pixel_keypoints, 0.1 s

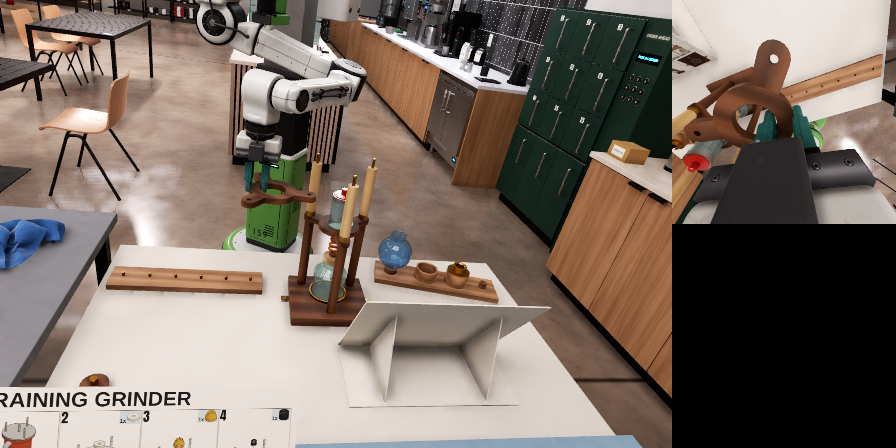R -186 -89 1054, -15 87 46, -99 -14 -5, 26. Base. Camera 818, 15 -87 -47

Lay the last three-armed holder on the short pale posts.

R443346494443421496433420494 B500500500
